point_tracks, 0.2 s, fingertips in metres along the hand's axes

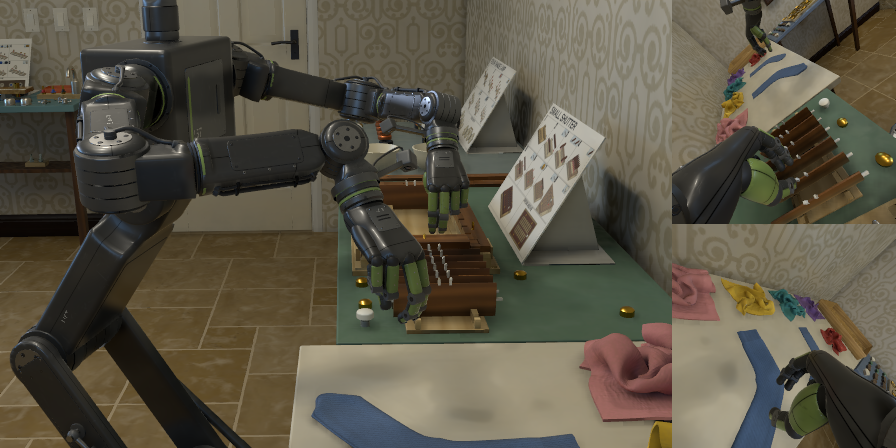R 81 108 1097, 2 95 30, 57 24 -79, 32, tips 15 24 124, 24 70 125, 6 70 125, -10 40 67, -21 39 59. L 187 0 1557, 1 95 32, 0 -32 95, 15, tips 15 -32 125, 24 -61 125, 6 -62 125, -10 -40 66, -21 -40 59. Base. Camera 588, -2 -95 -30
0: (396.7, 218.1, 1.061)
1: (384.1, 299.1, 1.117)
2: (408.7, 311.4, 1.076)
3 thumb: (0.015, 0.024, 0.124)
4 index: (0.024, 0.070, 0.125)
5 middle: (0.006, 0.070, 0.125)
6 ring: (-0.010, 0.040, 0.067)
7 little: (-0.021, 0.039, 0.059)
10: (436.8, 160.5, 1.519)
11: (434.0, 219.8, 1.573)
12: (436.2, 225.8, 1.540)
13 thumb: (0.015, -0.032, 0.125)
14 index: (0.024, -0.061, 0.125)
15 middle: (0.006, -0.062, 0.125)
16 ring: (-0.010, -0.040, 0.066)
17 little: (-0.021, -0.040, 0.059)
base: (0.000, 0.000, 0.000)

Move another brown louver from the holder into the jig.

0: (396.7, 218.3, 1.061)
1: (383.9, 299.3, 1.117)
2: (408.7, 311.7, 1.076)
10: (439.9, 167.3, 1.469)
11: (437.1, 228.7, 1.522)
12: (439.2, 234.8, 1.489)
15 middle: (0.007, -0.062, 0.125)
